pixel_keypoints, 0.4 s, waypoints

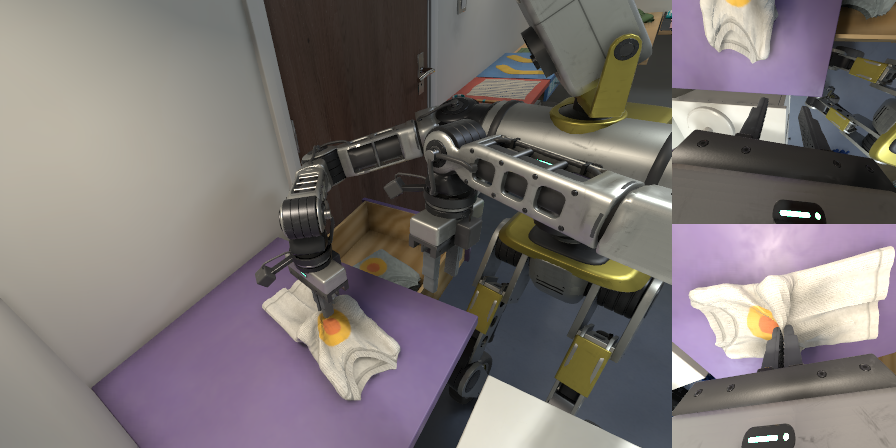R -20 157 678, 15 80 58, -65 -36 67, 4. L 165 80 570, 7 85 52, 76 -39 53, 44. Base. Camera 719, -15 -80 -58

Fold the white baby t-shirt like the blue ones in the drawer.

R476546489491622493485614488 L611475500 B500500500
